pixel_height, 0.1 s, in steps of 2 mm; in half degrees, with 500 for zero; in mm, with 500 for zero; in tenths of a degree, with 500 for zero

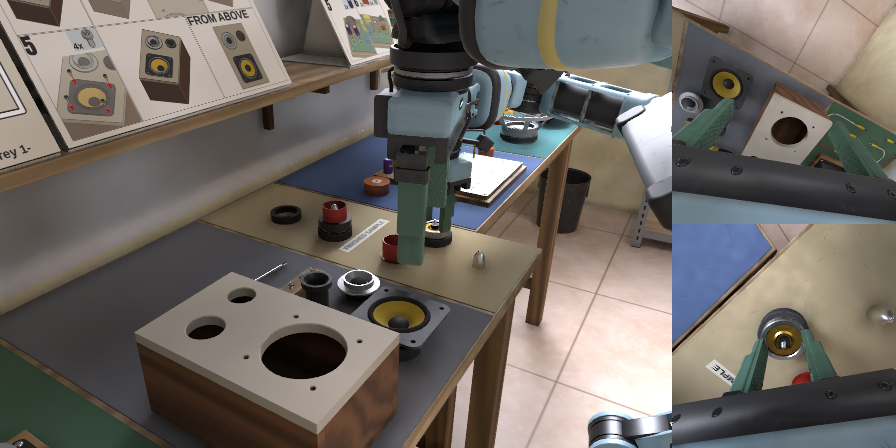R 170 427 900, 0 100 0, 51 0 -86, 40. L 76 216 456, 0 100 0, -32 0 -95, 110. Base. Camera 1250, -1 43 90, 100 2 0

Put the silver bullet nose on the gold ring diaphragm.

R435219411500500500499 L424218517 B500500500
